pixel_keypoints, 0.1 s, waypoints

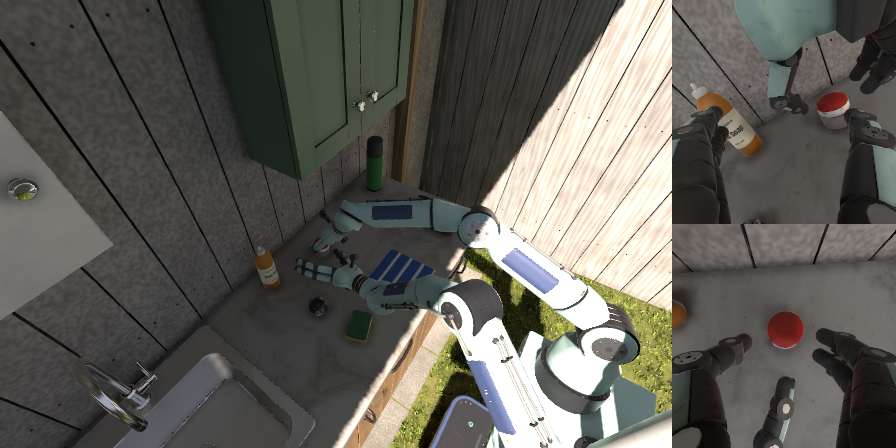R -39 68 1252, -31 34 89, 72 -53 45, 82, tips 0 -53 176, 15 51 178, -15 51 178. L -56 123 1172, -71 -36 60, 69 -18 70, 152, tips 0 92 177, 15 -91 178, -15 -91 178. Camera 1030, -7 -69 -72

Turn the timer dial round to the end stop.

R496517530478541530495521525t500505500i500497500m500497500 L508573504500541504465560505t500500500
